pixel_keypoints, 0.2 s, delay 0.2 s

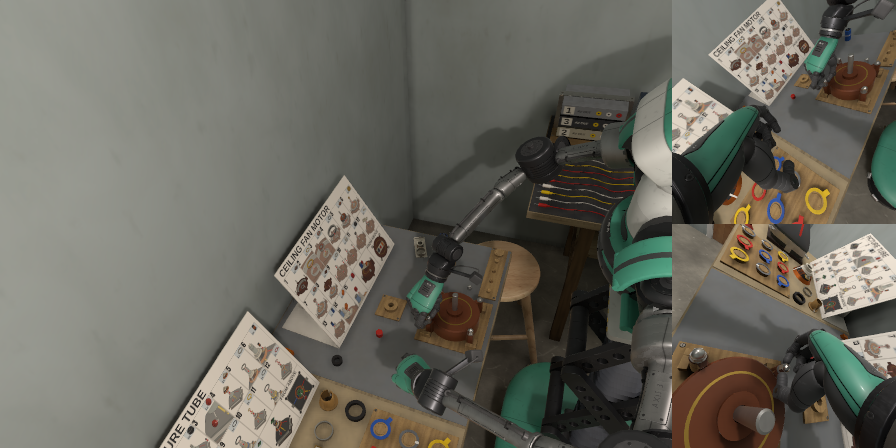R 252 265 1375, 14 70 70, -70 57 -43, 5, tips 18 32 106, 18 62 108, 7 43 67, -9 40 60, -22 41 53. L 195 354 1108, 29 62 73, 52 54 -66, 31, tips 16 -15 107, 16 -78 108, 6 -44 75, -10 -40 66, -22 -39 59. Base. Camera 1235, -13 -71 -70

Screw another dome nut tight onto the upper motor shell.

R590603499590639499589647499t500501500i500497500m500500507r499500506l501498507 L577703500595752498579723502t500500501i500500501m499500500r500500500l500500500 B500500500
